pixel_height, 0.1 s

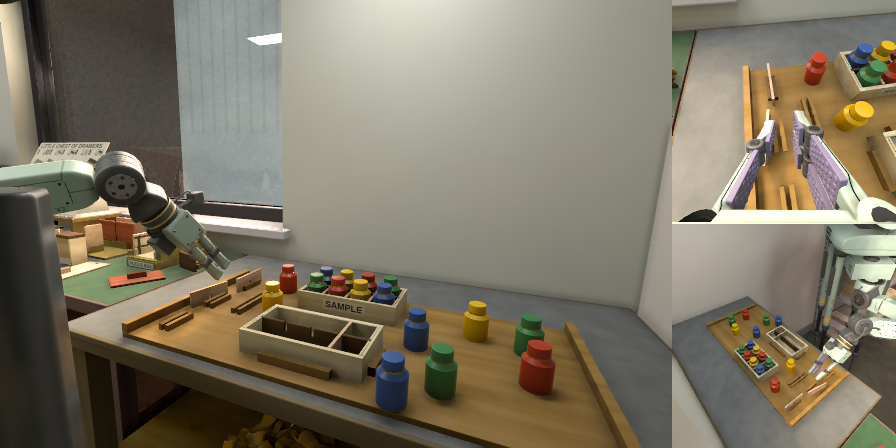R -249 211 695, 37 74 56, 84 -1 -55, 22. Base. Camera 310, 0 17 99, 100 -2 0

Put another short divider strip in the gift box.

R205265091500501500500
